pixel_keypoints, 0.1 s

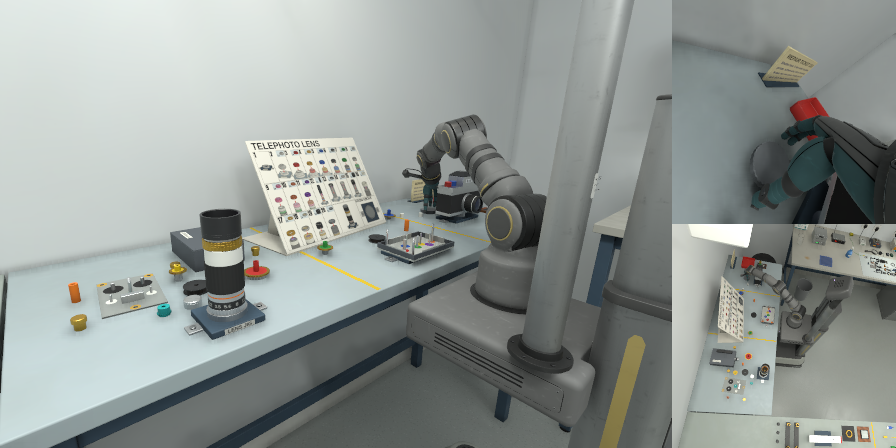R 339 -65 1318, -2 96 28, 50 -23 84, 76, tips 12 -5 104, 20 83 105, 5 84 105. Base. Camera 314, 2 -96 -27

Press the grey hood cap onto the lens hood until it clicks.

R594427502587480498595471505t500500500i500501500m500500500 B500500500
